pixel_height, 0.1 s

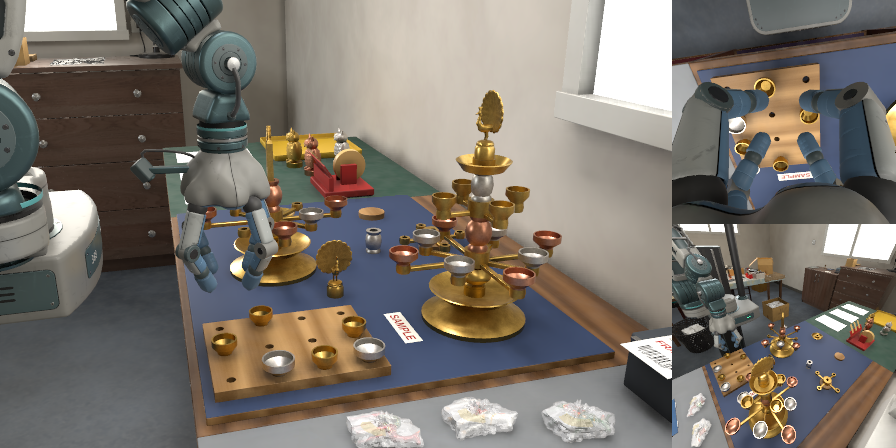R -138 330 769, -1 100 0, 60 0 80, 52, tips 0 -35 158, 35 0 158, 0 36 158, -36 0 157. Base. Camera 460, 0 33 94, 100 0 0

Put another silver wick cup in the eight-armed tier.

R253294112500493499501t500500500i500500500m500500500r500500500 B500500500
